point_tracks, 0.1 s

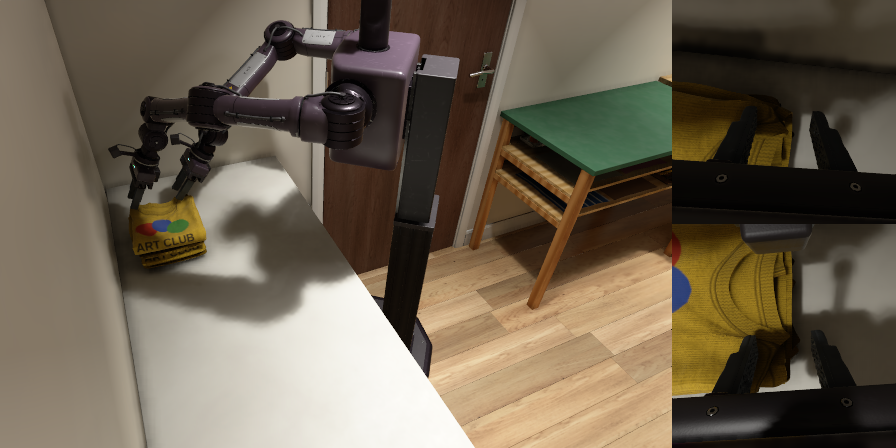R -472 -99 1464, -57 78 27, -44 -57 70, 47. L -589 -70 1420, -42 82 39, -44 -56 70, 47. Base. Camera 1753, 3 -78 -62
0: (197.3, 157.5, 1.431)
1: (179.9, 195.9, 1.440)
2: (175.2, 184.3, 1.487)
10: (143.6, 163.3, 1.372)
11: (130.9, 193.0, 1.443)
12: (134.2, 205.1, 1.396)
base: (0.000, 0.000, 0.000)

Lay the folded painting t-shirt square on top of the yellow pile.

0: (196.8, 156.8, 1.433)
1: (179.5, 194.8, 1.446)
2: (174.6, 182.7, 1.491)
10: (143.4, 163.0, 1.373)
11: (130.5, 191.6, 1.446)
12: (134.0, 204.4, 1.401)
